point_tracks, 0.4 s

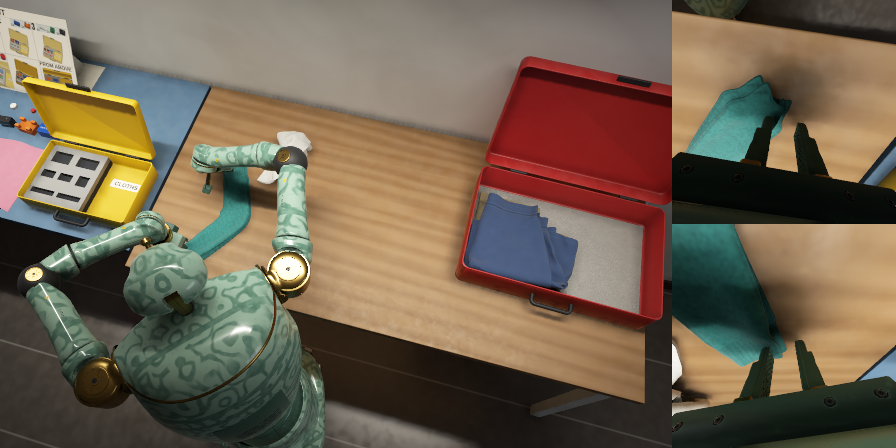R -385 -186 1690, 0 3 100, -100 6 0, 28. L -491 70 1567, 9 29 95, -93 -31 19, 27. Base. Camera 1457, -2 -44 -90
0: (212.0, 162.2, 1.570)
1: (227.8, 167.4, 1.690)
2: (213.6, 168.2, 1.690)
10: (161.5, 235.3, 1.453)
11: (171.3, 243.0, 1.571)
12: (184.4, 247.8, 1.563)
base: (0.000, 0.000, 0.000)

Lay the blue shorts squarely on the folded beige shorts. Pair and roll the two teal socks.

0: (206.3, 160.6, 1.559)
1: (222.6, 165.9, 1.679)
2: (208.2, 166.6, 1.679)
10: (152.3, 230.3, 1.444)
11: (162.7, 238.3, 1.563)
12: (175.9, 243.2, 1.554)
